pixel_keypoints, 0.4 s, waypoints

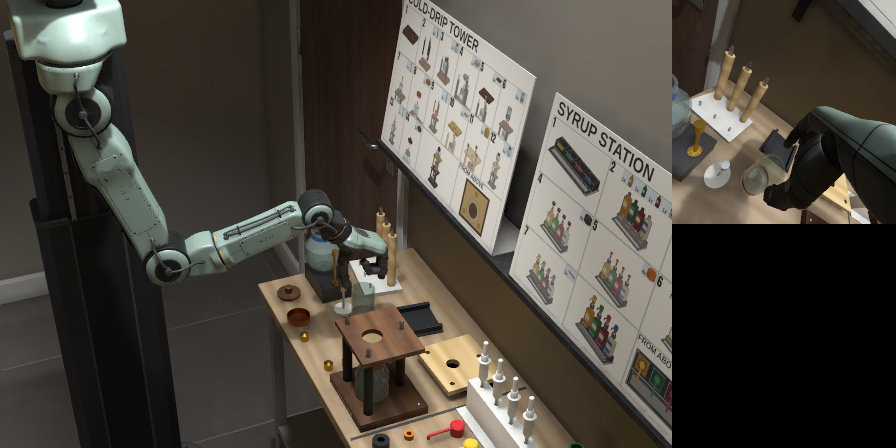R 66 126 2364, 2 85 53, 93 -21 30, 46, tips 20 12 149, 20 102 150, 8 52 89, -13 49 80. Base. Camera 1520, -1 -84 -54

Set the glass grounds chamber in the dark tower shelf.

R528535509516601509538593508t500500500i500500500m500499500r500500500 B500500500
